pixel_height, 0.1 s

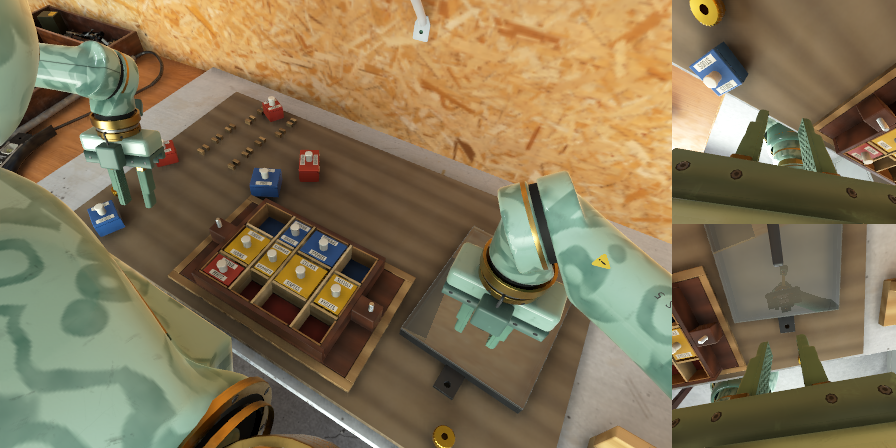R 178 483 223, 0 100 0, 85 0 -53, 30. L -343 532 488, -4 96 -28, 99 0 -15, 36. Base. Camera 639, 0 78 63, 100 0 0

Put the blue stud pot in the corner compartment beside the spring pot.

R477328156500500500500 L107193105486507503500 B500500500
